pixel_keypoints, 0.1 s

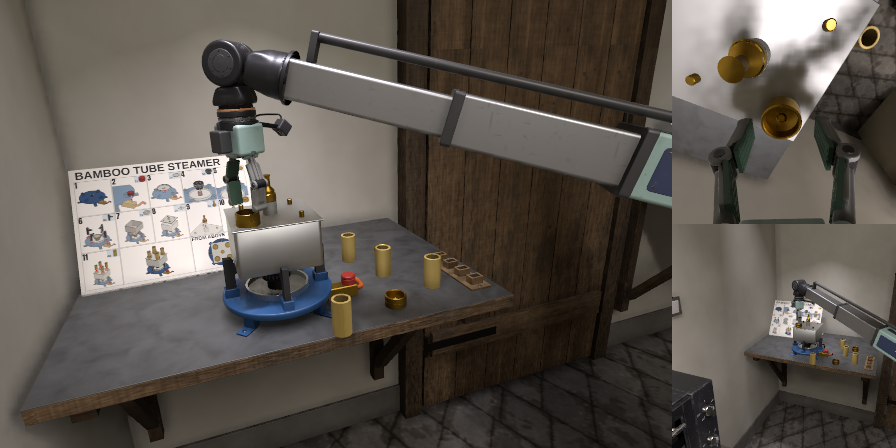R -158 -40 755, 5 95 31, 72 18 -67, 60. Base. Camera 430, -5 -95 -31

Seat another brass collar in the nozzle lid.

R422337473 B500500500
